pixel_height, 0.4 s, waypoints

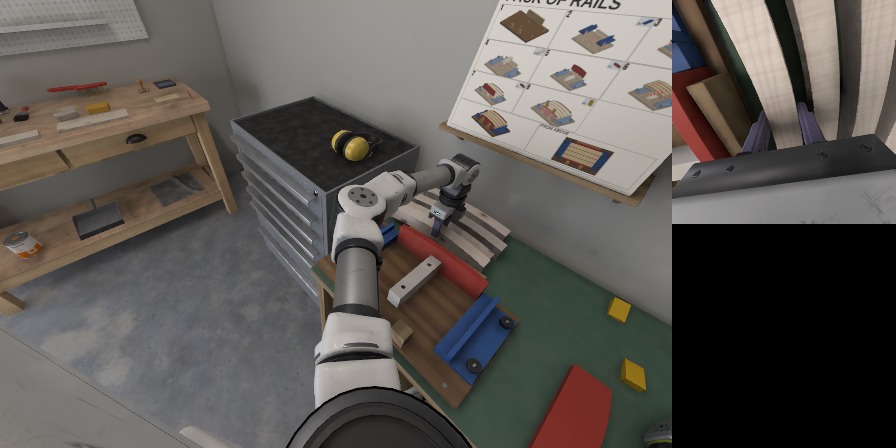R 326 596 573, 3 100 2, 77 -4 64, 37. Base. Head 22 45. Camera 662, 0 71 71, 100 0 0

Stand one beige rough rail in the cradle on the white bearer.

R446211143524500471463 B500500500 E500500
